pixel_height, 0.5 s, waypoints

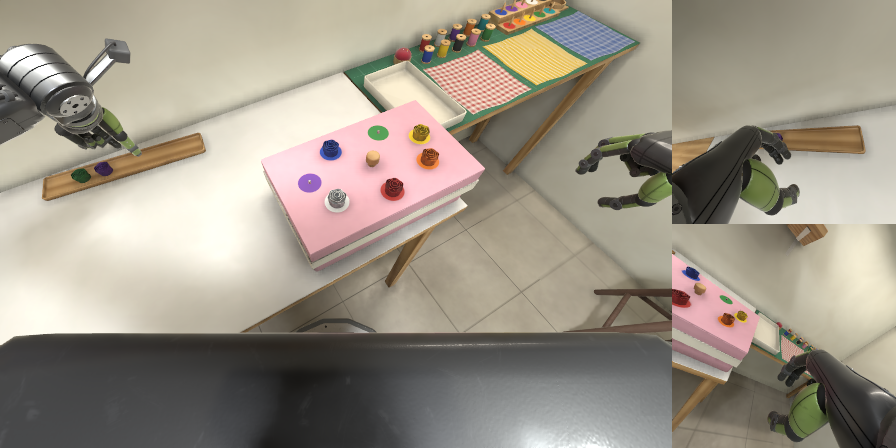R 418 348 258, -1 96 26, -26 -26 93, 43, tips 15 18 124, 24 76 125, 6 76 125, -10 40 66, -21 39 59. L -429 410 401, 7 99 8, 85 -2 -53, 36, tips 15 -21 124, 24 -72 125, 6 -73 125, -10 -40 67, -21 -39 60. Base. Head 0 62. Camera 567, 0 88 47, 100 0 0

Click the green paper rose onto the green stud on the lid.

R597183219500500500499t500500500i500500500m500500500r500500500l500500500 L062157099498452503500t500500500i500501500m500501500r500500499l500500500 B500500500
